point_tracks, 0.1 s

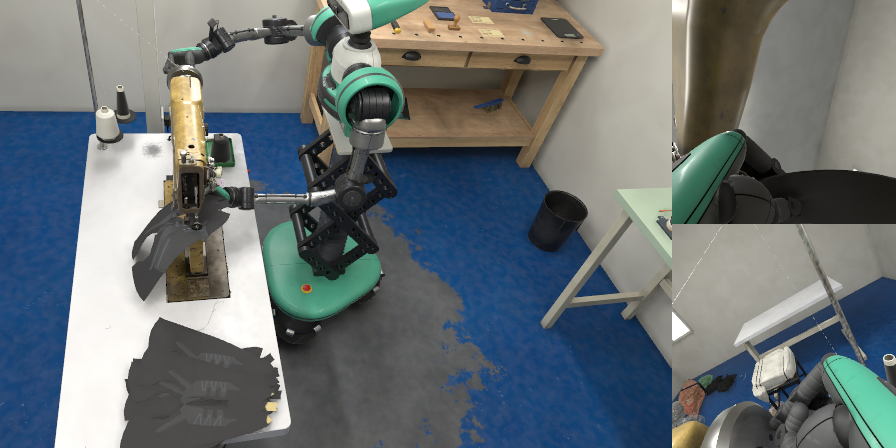R -504 -450 1734, -20 90 -39, -98 -22 -2, 0, tips 21 44 80, 18 45 123, 6 44 75, -10 40 66, -22 39 59. L -436 -58 1607, -62 56 -56, 23 80 55, 0, tips 16 -38 126, 23 -51 126, 4 -53 127, -12 -47 122, -28 -49 109. Base. Camera 1367, 16 -69 -71
0: (183.3, 46.6, 1.780)
1: (174.7, 77.6, 1.734)
2: (168.3, 76.2, 1.734)
3: (0.021, 0.044, 0.080)
4: (0.018, 0.045, 0.123)
5: (0.006, 0.044, 0.075)
6: (-0.010, 0.040, 0.066)
7: (-0.022, 0.039, 0.059)
10: (213.2, 181.0, 1.674)
11: (183.5, 205.5, 1.613)
12: (180.9, 199.8, 1.602)
13: (0.016, -0.038, 0.126)
14: (0.023, -0.051, 0.126)
15: (0.004, -0.053, 0.127)
16: (-0.012, -0.047, 0.122)
17: (-0.028, -0.049, 0.109)
base: (0.000, 0.000, 0.000)

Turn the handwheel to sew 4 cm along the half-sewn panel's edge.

0: (191.4, 37.8, 1.747)
1: (183.4, 69.3, 1.701)
2: (176.8, 67.8, 1.700)
3: (0.021, 0.045, 0.080)
4: (0.017, 0.048, 0.124)
6: (-0.010, 0.039, 0.067)
7: (-0.022, 0.038, 0.060)
10: (212.6, 182.6, 1.671)
11: (182.7, 207.3, 1.611)
12: (180.1, 201.5, 1.600)
13: (0.017, -0.059, 0.119)
14: (0.020, -0.040, 0.122)
15: (0.005, -0.046, 0.123)
16: (-0.012, -0.048, 0.122)
17: (-0.028, -0.050, 0.109)
